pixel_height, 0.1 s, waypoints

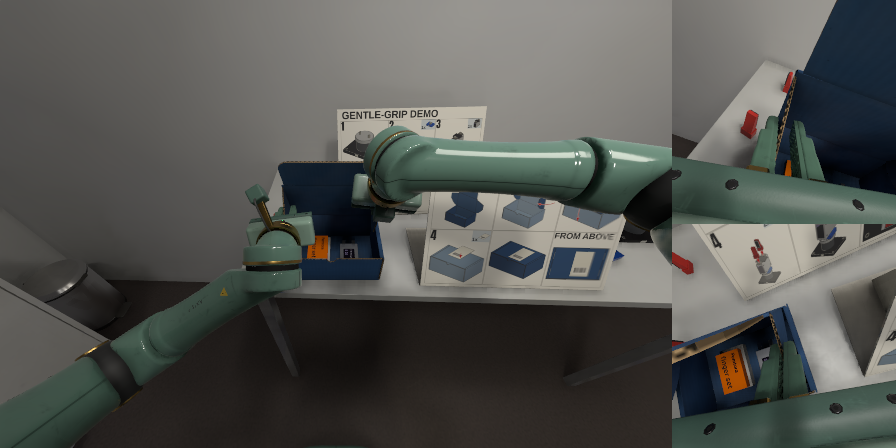R 87 337 381, 3 84 54, 99 4 -12, 2. L -104 350 388, -9 36 93, 99 -6 11, 14. Base. Head 0 45. Camera 511, 0 70 71, 100 0 0

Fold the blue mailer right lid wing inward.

R377212169506498499501 L286216153515502502499 B500500500 E498500
